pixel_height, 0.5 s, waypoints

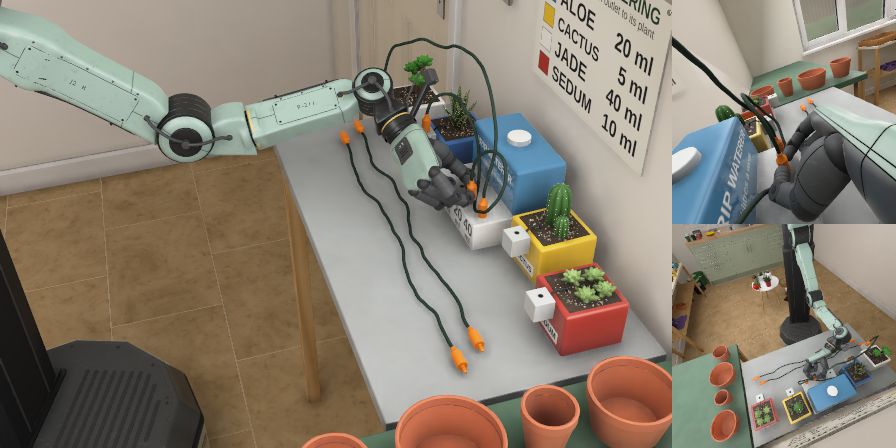R 194 841 1154, 78 59 -20, -23 -2 -97, 2, tips 24 40 129, 24 70 131, 8 54 75, -13 52 67. Camera 907, -3 61 79, 100 5 0

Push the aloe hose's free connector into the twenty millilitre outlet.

R473202050501500501498t501522488i504480488m500501499r500500500
